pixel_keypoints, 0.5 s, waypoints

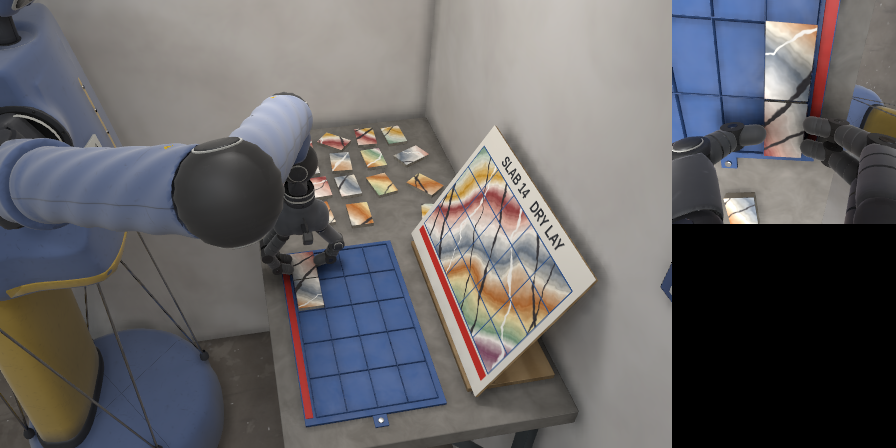R -67 85 1342, 1 75 66, -98 12 -12, 41, tips 0 -33 159, 15 31 160, -15 31 160. Base. Camera 1810, -1 -75 -66

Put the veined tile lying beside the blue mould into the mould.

R464495500483556500450563500t500496500i500503500m500503500 B500500500
